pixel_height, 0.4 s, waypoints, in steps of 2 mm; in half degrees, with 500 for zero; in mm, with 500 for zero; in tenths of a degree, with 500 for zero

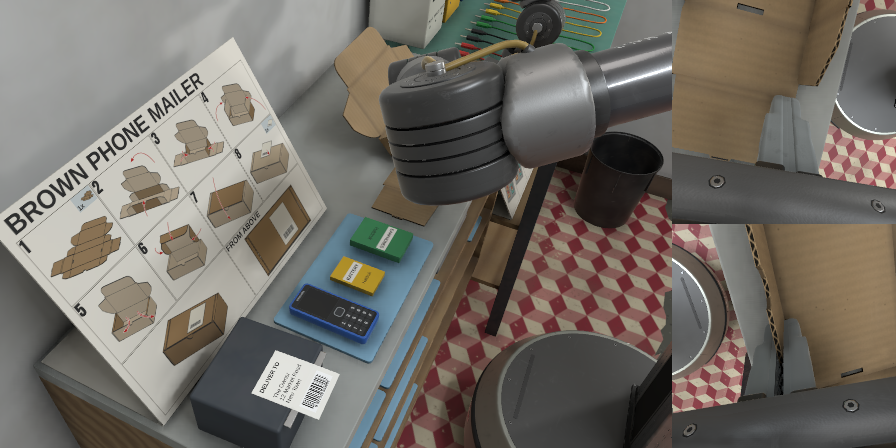R 282 649 911, -30 94 -14, -87 -21 44, 3. L 176 640 733, 15 91 38, 90 3 -44, 0. Base. Camera 1524, 2 70 72, 100 -2 0

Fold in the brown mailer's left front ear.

R482131438500500500498 L461185442499500499500 B500500500
